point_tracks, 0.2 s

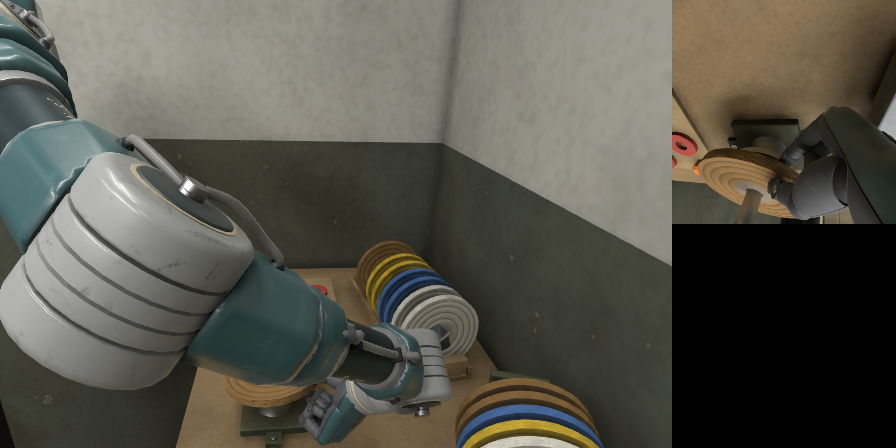R -44 232 622, -74 -11 66, 9 96 25, 0, tips 15 37 124, 16 58 125, 7 45 63, -10 43 56, -22 42 51. Base. Camera 527, 4 -93 -36
0: (370.8, 416.5, 0.542)
1: (303.8, 377.1, 0.619)
2: (305.2, 389.2, 0.624)
3: (0.015, 0.037, 0.124)
4: (0.016, 0.058, 0.125)
5: (0.007, 0.045, 0.063)
6: (-0.010, 0.043, 0.056)
7: (-0.022, 0.042, 0.051)
base: (0.000, 0.000, 0.000)

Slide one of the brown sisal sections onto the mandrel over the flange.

0: (371.2, 416.2, 0.542)
1: (304.2, 376.7, 0.619)
2: (305.6, 388.8, 0.624)
3: (0.017, 0.058, 0.115)
4: (0.020, 0.037, 0.115)
7: (-0.021, 0.041, 0.051)
